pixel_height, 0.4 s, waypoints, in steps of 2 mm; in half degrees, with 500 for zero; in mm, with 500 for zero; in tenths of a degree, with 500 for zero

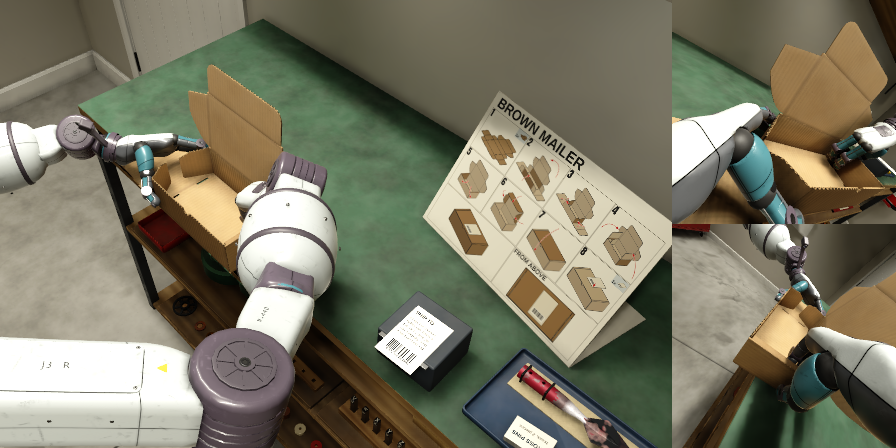R -142 993 891, 10 99 5, -67 3 74, 6, tips 21 48 151, 30 75 153, 6 76 152. L -325 992 1047, 64 39 -67, -73 3 -68, 119, tips 17 19 144, 30 -148 141, 7 -145 146. Base. Camera 1866, -1 73 68, 100 1 0

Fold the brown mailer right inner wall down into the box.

R266234438502499501505t500498500i500503500m500503500 L186182437500500500500t499498500i500501500m500502501 B500500500
